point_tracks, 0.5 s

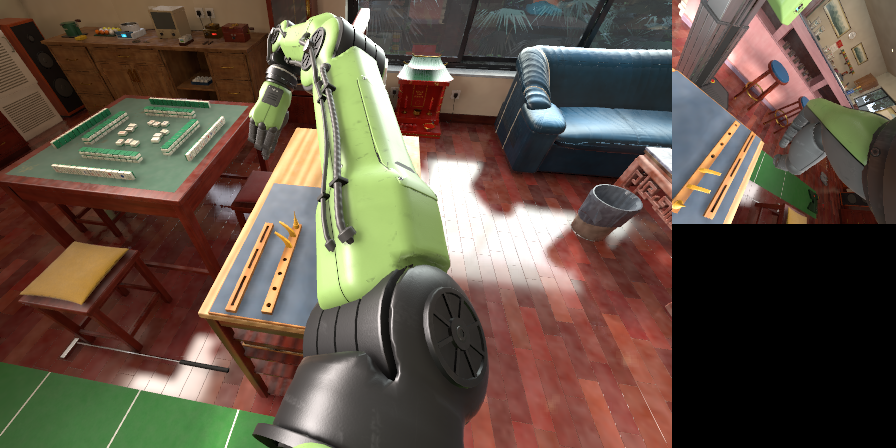R -153 -165 663, -29 65 70, -20 67 -71, 6, tips 15 31 124, 16 61 125, 6 44 74, -10 40 66. Base. Head -70 46. Camera 724, -1 -70 -72
0: (275.6, 100.2, 0.579)
1: (269.6, 147.6, 0.672)
2: (265.4, 153.2, 0.654)
3: (0.015, 0.031, 0.124)
4: (0.016, 0.061, 0.125)
5: (0.006, 0.044, 0.074)
6: (-0.010, 0.040, 0.066)
base: (0.000, 0.000, 0.000)
head: (-1.221, 0.804)

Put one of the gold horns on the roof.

0: (278.8, 123.7, 0.615)
1: (272.7, 165.4, 0.708)
2: (268.6, 171.5, 0.689)
3: (0.015, 0.031, 0.125)
4: (0.016, 0.063, 0.126)
head: (-1.220, 0.804)
